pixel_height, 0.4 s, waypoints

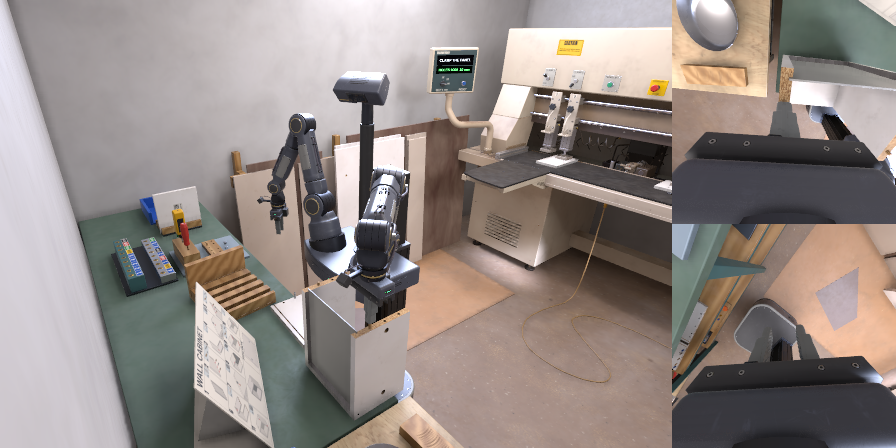R -275 865 1750, 0 100 0, 18 0 98, 34. L 79 631 794, 0 100 0, -58 0 81, 0. Base. Camera 946, 0 43 90, 100 1 0

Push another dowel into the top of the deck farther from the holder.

R279229081500500500500 L369323295500500500501 B500500500
